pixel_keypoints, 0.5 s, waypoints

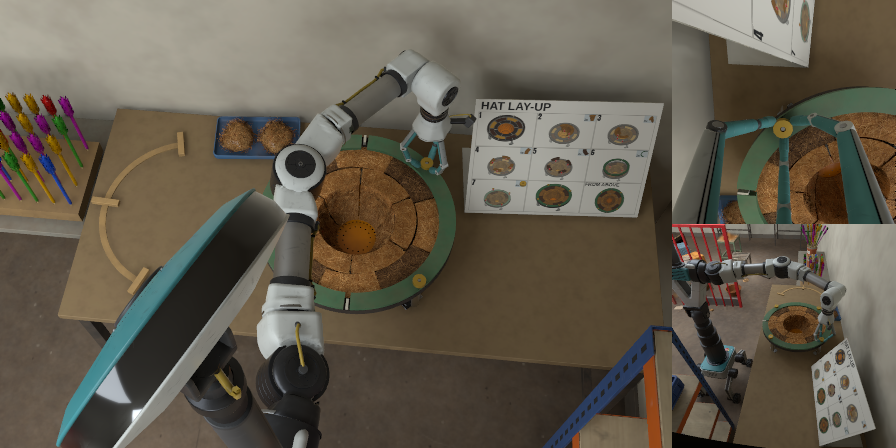R 214 -142 1899, 3 47 88, -50 77 -40, 25, tips 0 -21 199, 16 7 199, -16 9 199. Base. Camera 1748, -2 -47 -88

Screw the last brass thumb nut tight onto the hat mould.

R593364500595396500584420499t500496500i504503500m496502500 B500500500
